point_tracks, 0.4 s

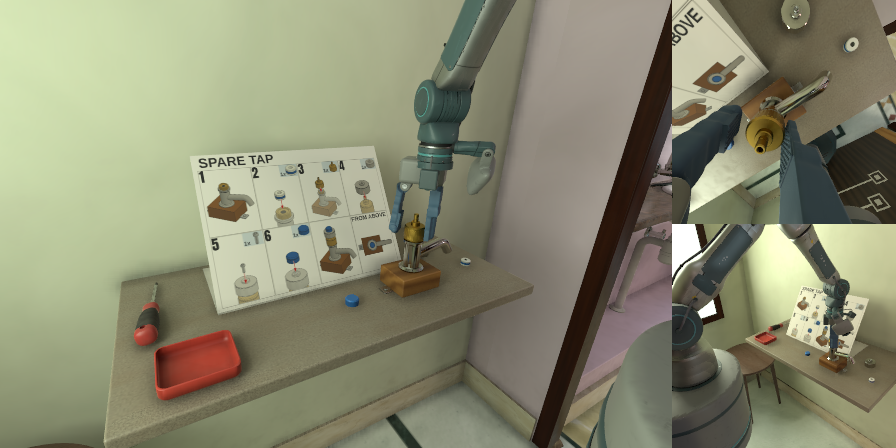R 180 18 688, -3 94 35, 91 16 -38, 52. Base. Camera 381, 2 -93 -36
0: (431.4, 173.2, 0.647)
1: (406.4, 228.9, 0.702)
2: (442.4, 235.0, 0.675)
base: (0.000, 0.000, 0.000)

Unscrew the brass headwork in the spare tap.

0: (432.6, 173.3, 0.643)
1: (408.0, 228.6, 0.702)
2: (443.2, 236.2, 0.668)
